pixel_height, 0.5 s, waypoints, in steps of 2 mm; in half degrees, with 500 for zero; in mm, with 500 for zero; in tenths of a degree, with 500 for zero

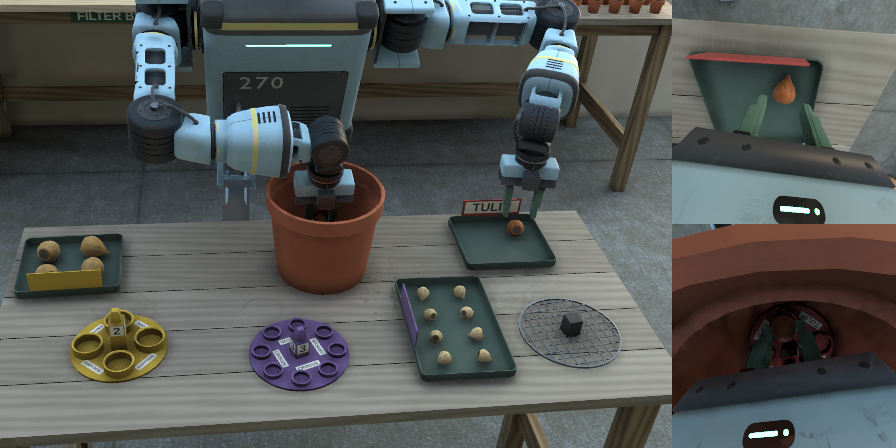R 19 947 1349, -3 98 17, 99 0 15, 33. L 438 953 1431, -1 100 -1, 100 0 -4, 47. Base. Camera 1780, 3 58 82, 100 -5 0

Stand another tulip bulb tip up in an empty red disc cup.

R319225412501500500497 L517215407500500500500 B500500500
